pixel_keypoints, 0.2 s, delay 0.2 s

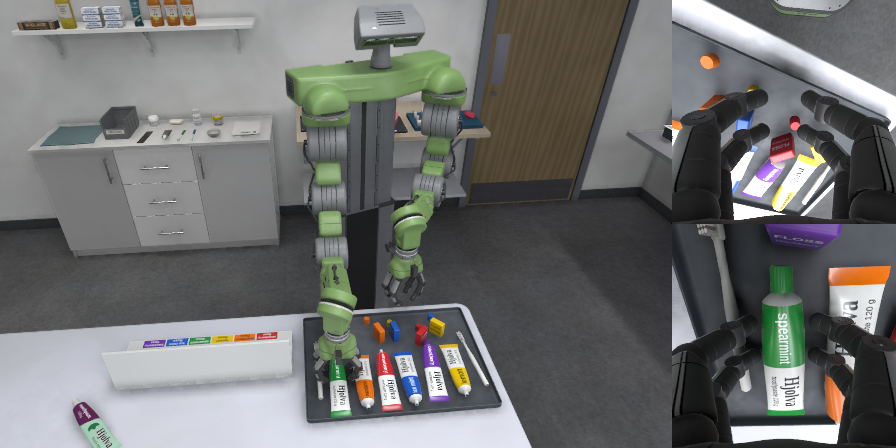R 4 382 1212, 1 79 61, 100 -5 6, 45, tips 18 -31 146, 18 30 146, -18 32 146, -18 -31 147. L 191 205 1343, 2 84 55, 89 -26 37, 29, tips 19 22 146, 18 -22 146, -18 -22 146, -18 21 146. Base. Camera 1005, -1 -84 -55

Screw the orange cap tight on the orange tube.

R498658479485700486513708473t500500500i500500500m500500500r500500500 L568556500571602499559608501t500500500i500500499m500499500r500500500 B500500500
